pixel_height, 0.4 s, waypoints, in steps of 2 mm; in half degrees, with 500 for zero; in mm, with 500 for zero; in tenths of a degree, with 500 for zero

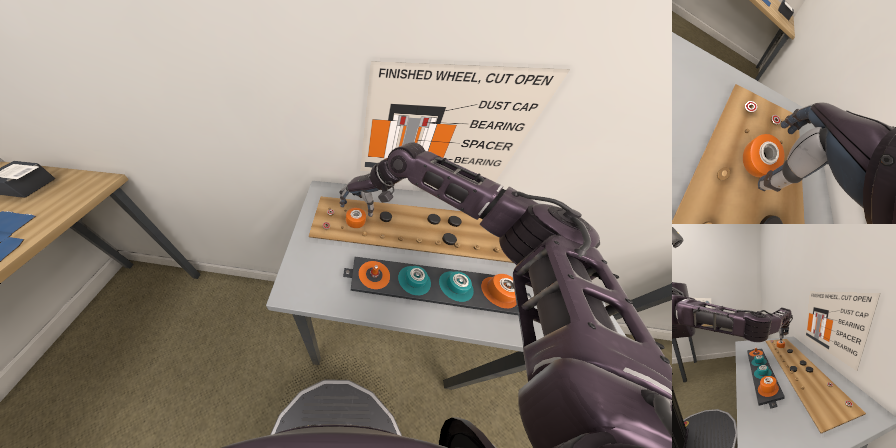R 57 440 447, 0 100 0, -86 0 51, 71, tips 12 -2 105, 20 81 105, 5 81 106, -8 34 56, -18 33 50. Base. Camera 1361, 0 75 66, 100 0 0

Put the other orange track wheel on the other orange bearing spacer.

R355215444500500500499t500500500i500501500m500501500l500500500 B500500500
